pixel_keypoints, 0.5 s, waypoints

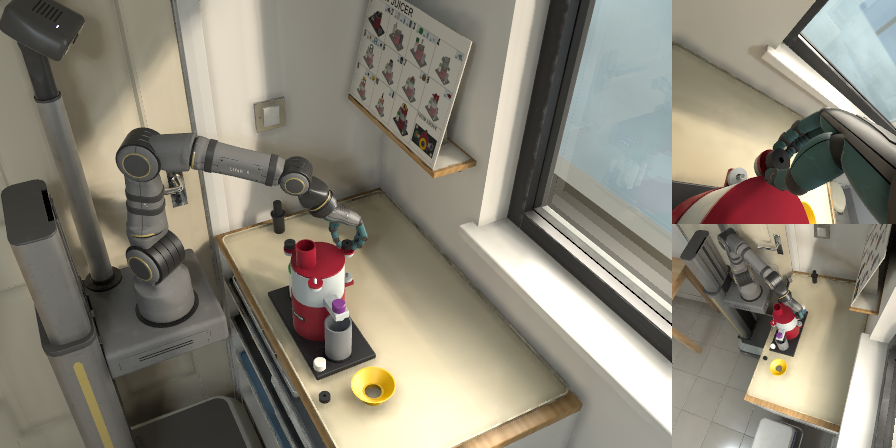R 23 42 1461, -1 78 62, 100 1 0, 19, tips 10 24 104, 18 55 105, 3 56 105. Base. Camera 1177, 0 -78 -62

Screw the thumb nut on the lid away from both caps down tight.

R511462500507521506513531494t504511497i499490497m500494498 B500501500
